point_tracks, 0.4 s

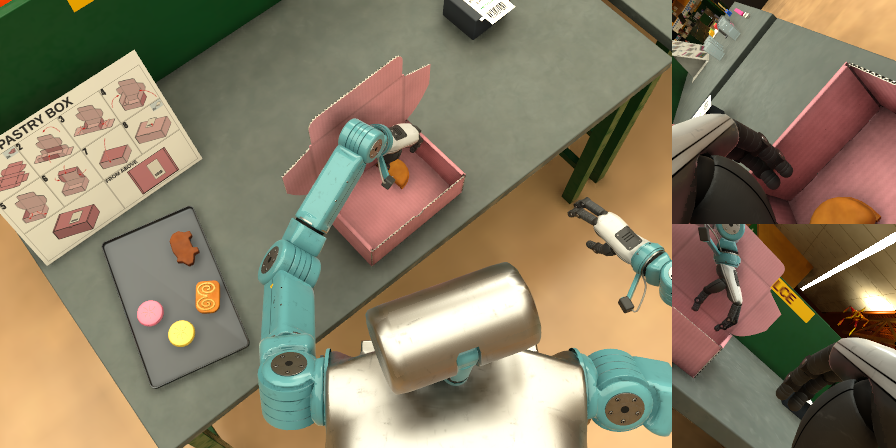R 491 9 1493, -27 -9 96, -50 -84 -22, 60, tips 15 9 124, 21 84 125, 5 84 125. L 136 -147 1628, -1 33 95, -76 61 -21, 56, tips 16 -11 125, 21 -83 126, 4 -82 125. Base. Camera 1527, -6 -40 -91
0: (621.1, 233.7, 1.378)
1: (591.2, 244.4, 1.502)
2: (574.0, 210.5, 1.484)
3: (0.015, 0.009, 0.124)
4: (0.021, 0.084, 0.125)
5: (0.005, 0.084, 0.125)
10: (403.2, 130.6, 1.514)
11: (384.8, 165.6, 1.620)
12: (411.3, 144.8, 1.636)
13: (0.016, -0.011, 0.125)
14: (0.021, -0.083, 0.126)
15: (0.004, -0.082, 0.125)
base: (0.000, 0.000, 0.000)

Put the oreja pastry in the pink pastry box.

0: (621.1, 233.7, 1.378)
1: (591.3, 244.4, 1.502)
2: (574.0, 210.4, 1.484)
10: (403.7, 125.7, 1.493)
11: (385.0, 161.7, 1.598)
12: (411.9, 140.5, 1.614)
